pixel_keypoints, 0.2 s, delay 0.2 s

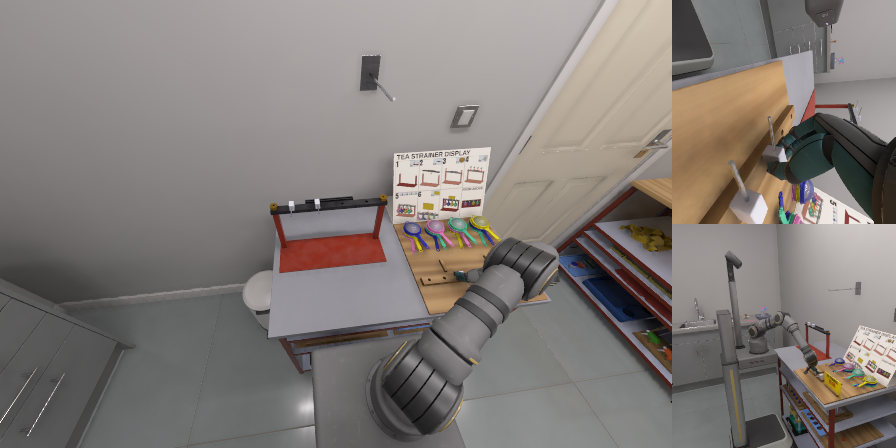R 437 178 779, -7 14 99, -99 9 -9, 11, tips 12 26 104, 18 50 105, 3 50 105. Base. Head -8 47. Camera 1554, 0 -68 -73

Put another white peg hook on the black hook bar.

R654572466630568471625568472t501514496i500491497m501496498
